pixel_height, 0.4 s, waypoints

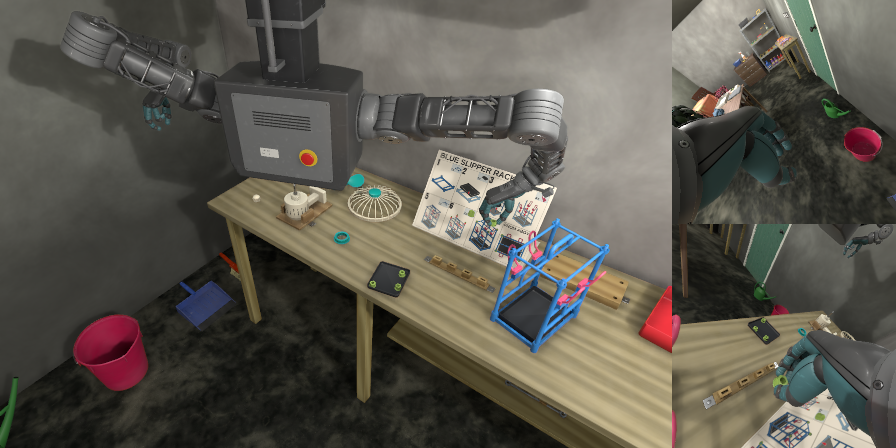R 463 859 1056, 0 100 0, -99 0 15, 11, tips 15 35 124, 23 62 125, 6 61 124, -10 42 56. L -586 625 1309, -1 100 0, 56 1 83, 26, tips 15 -26 124, 24 -68 126, 6 -67 125, -10 -40 66. Base. Camera 1078, -2 63 78, 100 3 0

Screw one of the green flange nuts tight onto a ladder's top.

R530210292500550500489t501509497i499494498m500496498r500500500 L161123453500500500501t500501500i500499500m500499500r500500500 B500500500
